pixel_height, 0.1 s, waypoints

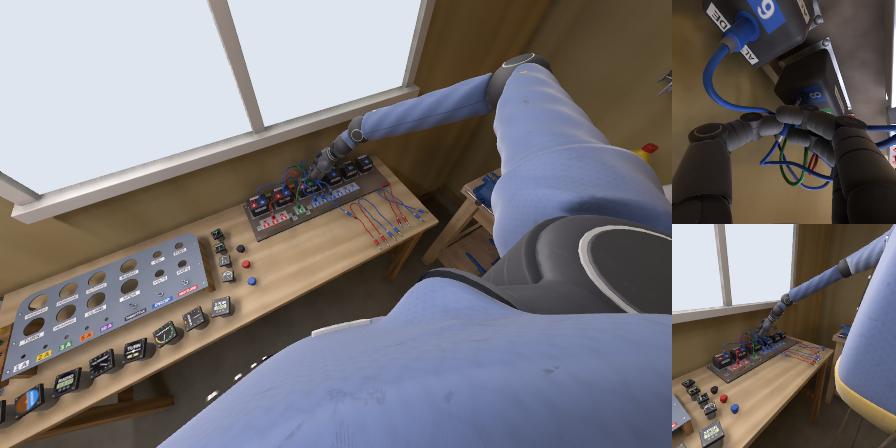R -113 759 796, -54 79 30, -16 25 -95, 0, tips 0 -12 159, 15 0 158, -15 13 161. Base. Head -24 57. Camera 865, 0 84 55, 100 0 0

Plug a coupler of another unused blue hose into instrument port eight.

R313170105501500500500t500509494i500497498m500490495 B500500500 E501500
